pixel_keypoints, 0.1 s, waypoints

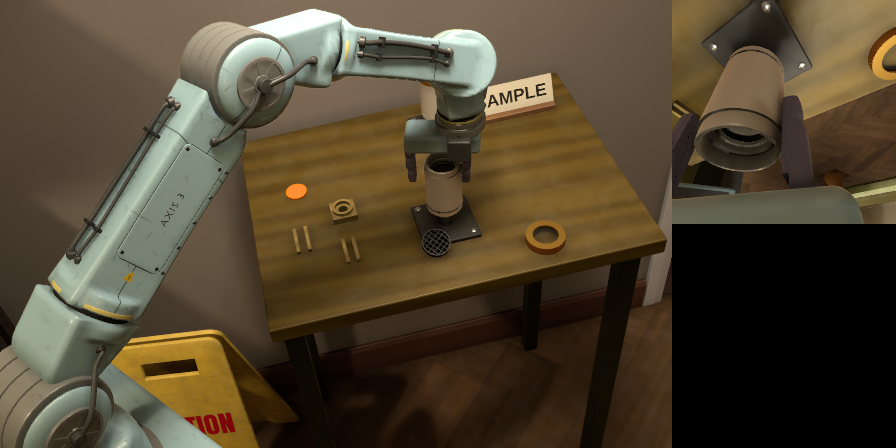R 184 -75 1179, 13 69 71, 98 2 -20, 66. Camera 922, -13 -69 -71

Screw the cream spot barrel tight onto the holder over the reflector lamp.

R627322502598423497658414506
